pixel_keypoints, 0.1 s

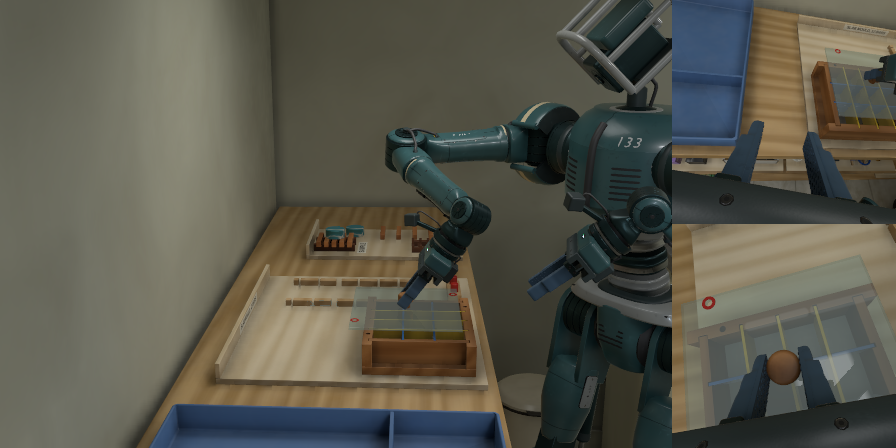R 135 145 1639, -57 77 29, 12 -27 96, 29. L 322 100 1341, -73 58 37, 26 -27 93, 40. Base. Camera 702, -2 -96 -27

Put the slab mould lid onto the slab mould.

R616549501579622509579617493 L761527500 B500500500
